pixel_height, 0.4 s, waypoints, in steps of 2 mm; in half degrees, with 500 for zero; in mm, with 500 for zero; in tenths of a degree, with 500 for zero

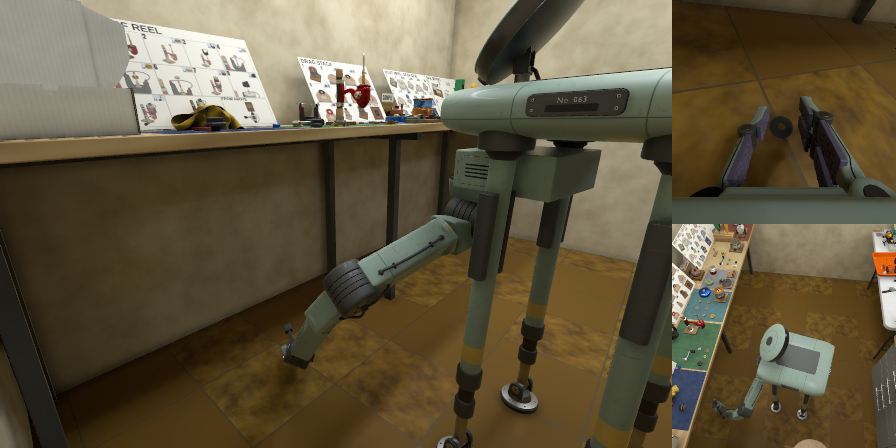R -162 763 995, -18 54 82, 91 -22 35, 38. Base. Camera 802, -1 30 95, 100 2 0

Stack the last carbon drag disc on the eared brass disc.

R293348015508493495500
